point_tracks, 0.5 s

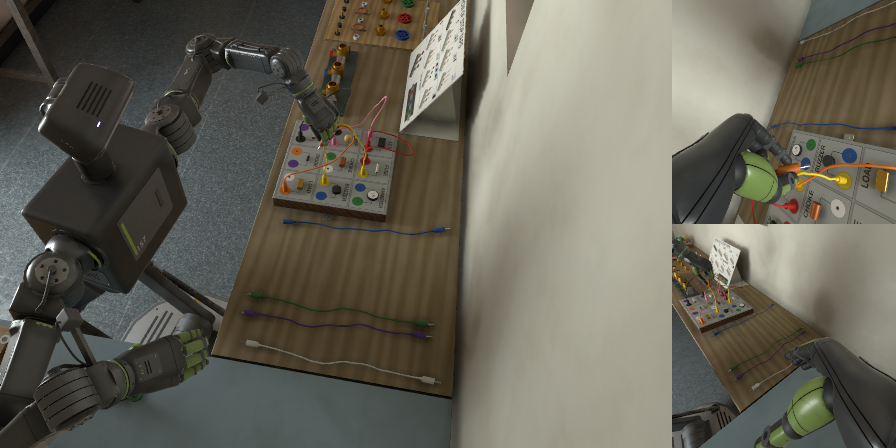R -291 210 911, -19 13 97, 94 -27 22, 96, tips 15 -12 123, 21 106 124, 4 106 125, -13 107 122, -28 104 102. L -35 -224 1429, 16 50 85, -63 -61 48, 2, tips 15 -34 124, 16 -57 126, 7 -45 64, -10 -42 57, -22 -42 51. Base. Camera 1247, 2 -59 -81
0: (153.5, 354.6, 0.794)
1: (128.6, 357.9, 0.899)
2: (197.4, 335.9, 0.924)
3: (0.015, -0.012, 0.123)
4: (0.021, 0.106, 0.124)
5: (0.004, 0.106, 0.125)
6: (-0.013, 0.107, 0.122)
7: (-0.028, 0.104, 0.102)
10: (313.2, 108.2, 1.327)
11: (319.2, 136.7, 1.434)
12: (324.4, 141.3, 1.424)
13: (0.015, -0.034, 0.124)
14: (0.016, -0.057, 0.126)
15: (0.007, -0.045, 0.064)
16: (-0.010, -0.042, 0.057)
17: (-0.022, -0.042, 0.051)
base: (0.000, 0.000, 0.000)

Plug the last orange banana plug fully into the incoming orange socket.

0: (153.2, 354.5, 0.795)
1: (128.4, 357.8, 0.899)
2: (197.2, 335.8, 0.924)
10: (289.0, 97.9, 1.375)
11: (306.3, 124.3, 1.479)
12: (308.6, 128.9, 1.467)
13: (0.015, -0.043, 0.122)
14: (0.017, -0.048, 0.123)
15: (0.007, -0.045, 0.065)
17: (-0.022, -0.041, 0.052)
